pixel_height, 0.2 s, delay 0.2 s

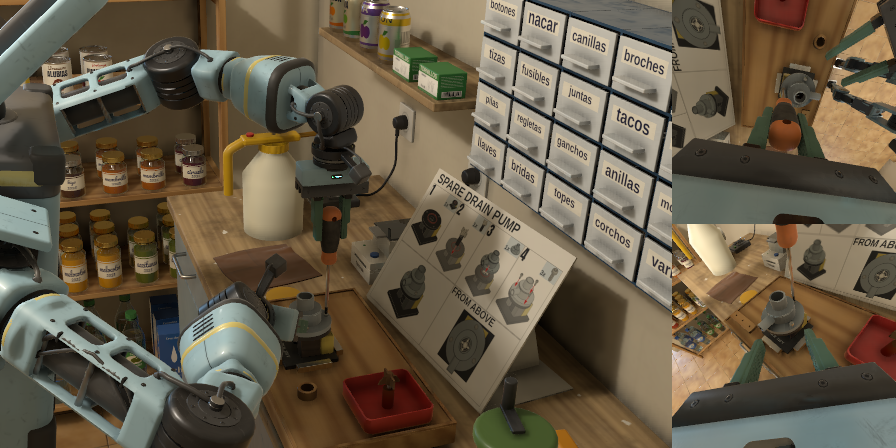R -61 726 1195, 30 53 79, 94 -1 -34, 56. L 10 611 1297, -1 100 0, -96 -1 -29, 32. Base. Camera 877, 1 42 91, 100 -3 0

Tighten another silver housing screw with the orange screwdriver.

R283321152 L328233262500550500468
